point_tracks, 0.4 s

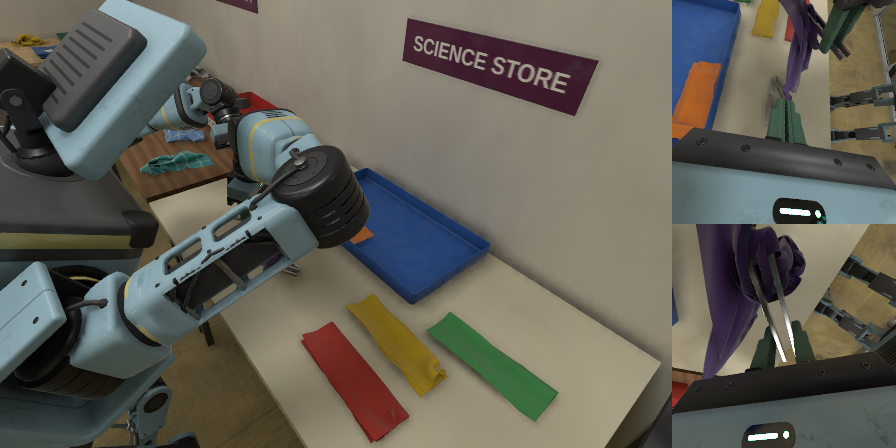R -190 -9 831, -16 74 65, -28 60 -75, 22. L -219 -142 953, 40 91 -7, -83 33 -45, 2. Base. Camera 714, 2 -79 -62
0: (249.7, 173.8, 0.753)
1: (253.3, 213.2, 0.847)
2: (244.7, 224.5, 0.815)
10: (230.7, 124.6, 0.962)
11: (244.8, 168.0, 0.948)
12: (252.7, 165.8, 0.958)
base: (0.000, 0.000, 0.000)

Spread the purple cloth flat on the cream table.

0: (248.9, 176.1, 0.752)
1: (253.8, 216.3, 0.844)
2: (244.3, 224.5, 0.820)
10: (228.8, 127.2, 0.962)
11: (244.1, 170.4, 0.951)
12: (251.4, 168.2, 0.960)
